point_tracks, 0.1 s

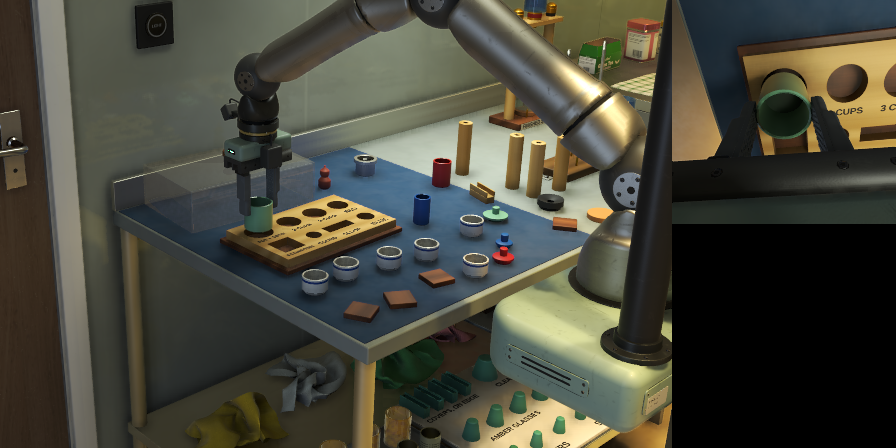R -133 -35 1770, -2 92 39, 73 -25 64, 48. Camera 738, 3 -92 -39
0: (257.2, 136.0, 1.724)
1: (242.0, 207.6, 1.748)
2: (272.9, 198.2, 1.792)

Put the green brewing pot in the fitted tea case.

0: (257.7, 141.6, 1.728)
1: (243.5, 212.7, 1.754)
2: (272.5, 203.7, 1.795)
